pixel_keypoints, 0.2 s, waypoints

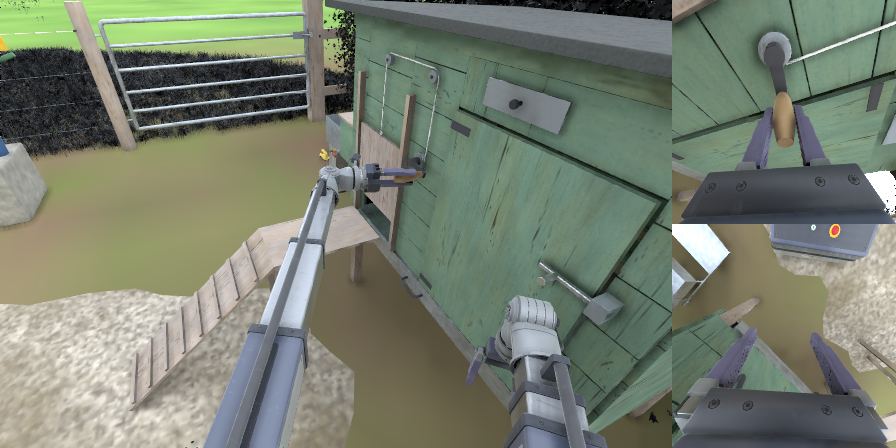R 336 350 724, 0 80 60, -94 -20 28, 80. L 219 -138 996, 99 -4 13, 7 -63 -77, 29. Camera 1496, 0 -80 -60

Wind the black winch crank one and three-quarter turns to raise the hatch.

R671694500 L532434507571433524569438503
